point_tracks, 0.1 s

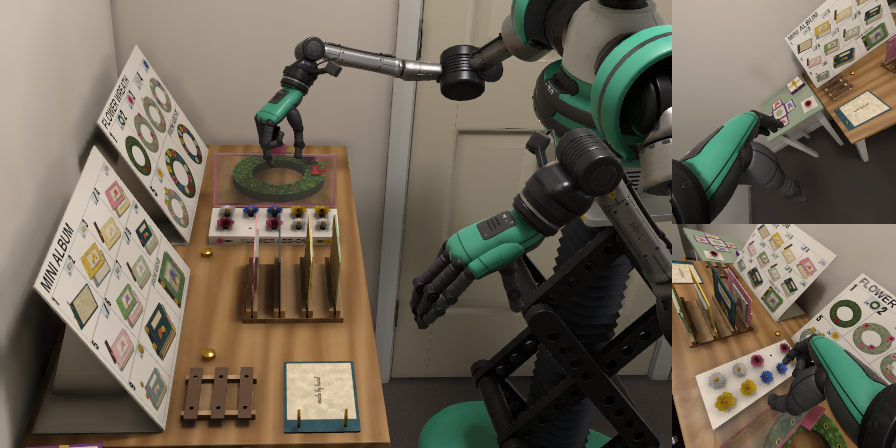R -105 -136 1733, 11 94 34, -79 29 -54, 34, tips 15 13 125, 15 80 126, 6 43 74, -10 40 66, -21 39 60. L 157 96 1010, -3 86 52, 99 -3 12, 96, tips 15 12 123, 21 -106 124, 4 -106 125, -13 -107 122, -28 -104 102. Base. Camera 924, 3 -86 -52
0: (275.1, 97.5, 1.693)
1: (293.8, 152.6, 1.748)
2: (272.0, 159.1, 1.719)
3: (0.015, 0.013, 0.125)
4: (0.015, 0.080, 0.126)
5: (0.006, 0.043, 0.074)
6: (-0.010, 0.040, 0.066)
7: (-0.021, 0.039, 0.060)
10: (479.9, 216.8, 0.948)
11: (515.1, 302.2, 1.016)
12: (419.4, 306.2, 1.003)
13: (0.015, 0.012, 0.123)
14: (0.021, -0.106, 0.124)
15: (0.004, -0.106, 0.125)
16: (-0.013, -0.107, 0.122)
17: (-0.028, -0.104, 0.102)
base: (0.000, 0.000, 0.000)

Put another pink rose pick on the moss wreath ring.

0: (269.1, 121.1, 1.672)
1: (289.7, 176.7, 1.722)
2: (267.4, 183.5, 1.693)
4: (0.015, 0.081, 0.126)
5: (0.006, 0.043, 0.075)
7: (-0.022, 0.039, 0.060)
10: (479.6, 217.0, 0.948)
11: (514.9, 302.3, 1.017)
12: (419.1, 306.3, 1.003)
